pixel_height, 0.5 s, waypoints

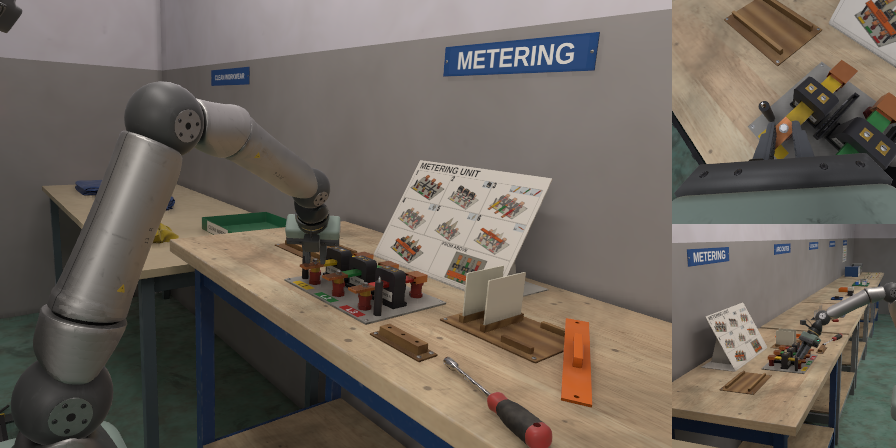R -33 317 1133, 5 79 62, 100 -1 -6, 22. Base. Camera 385, 1 21 98, 100 -4 0

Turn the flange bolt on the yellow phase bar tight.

R314248089498486500500
